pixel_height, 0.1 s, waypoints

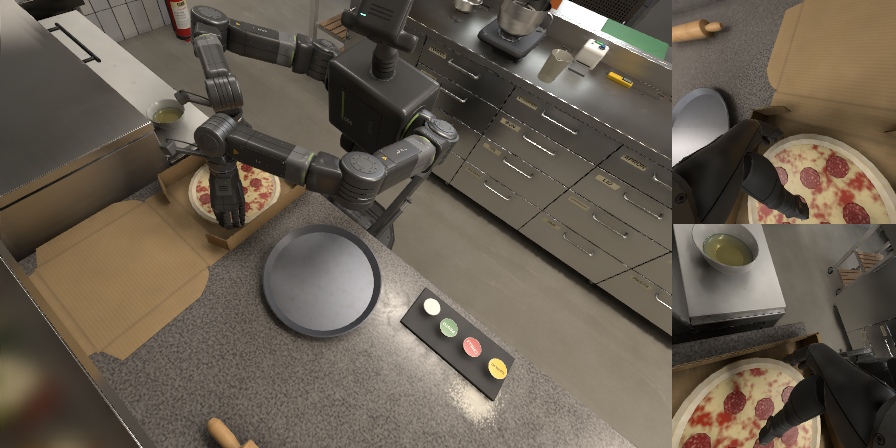R -218 707 638, -4 91 -41, -1 41 91, 96, tips 15 -12 123, 21 101 126, 4 107 126, -12 107 122, -27 101 104. L -206 707 473, -9 91 41, -12 -42 90, 96, tips 15 12 123, 21 -105 124, 4 -106 125, -13 -107 122, -28 -105 102. Base. Camera 765, 10 85 52, 99 -12 0

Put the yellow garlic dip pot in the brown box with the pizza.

R228143103500500499500t500501501i500505498m500501499r500500500l499503498 L221191103t500500500i500499500m500500500r500500500l500500500 B500500500
